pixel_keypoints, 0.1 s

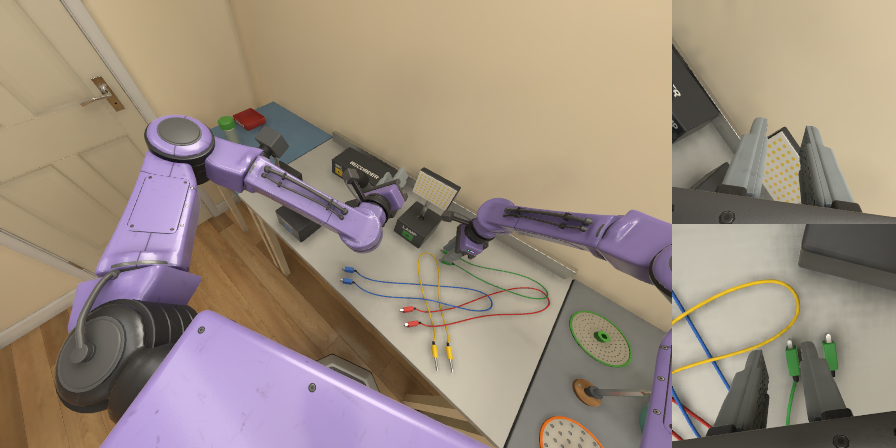R 355 93 727, -18 53 83, 35 -75 55, 30. L 148 -117 575, 48 -63 61, 70 -15 -70, 30. Base. Camera 710, 0 -58 -81

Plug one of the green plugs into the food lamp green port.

R634517520609553518610534517 L543472496570426496553435496 B500500500
